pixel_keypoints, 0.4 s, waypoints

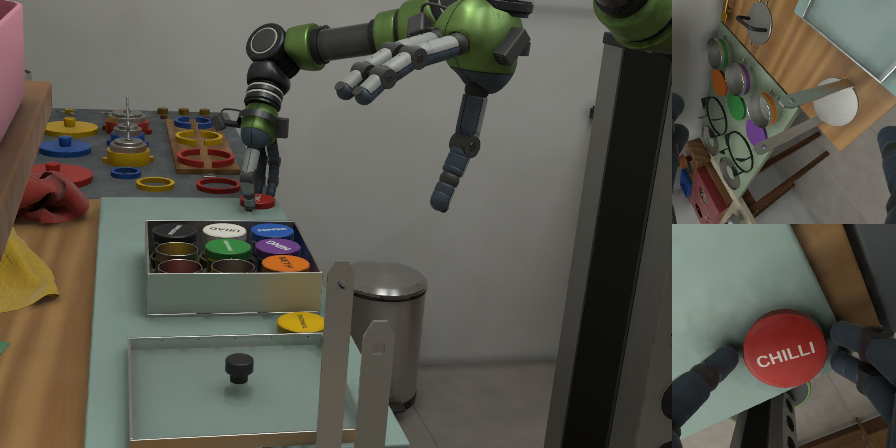R -129 -48 1556, -6 95 32, 21 -30 93, 63, tips 0 -40 145, 12 39 146, -12 40 146. L 58 -68 800, -59 78 -21, 52 57 64, 126, tips 0 75 145, 12 -74 147, -12 -74 147. Base. Camera 457, 7 -95 -30

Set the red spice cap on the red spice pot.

R425350501415467502428448499t500502501i500498500m500498500 L647223498606454499524295500 B500500500
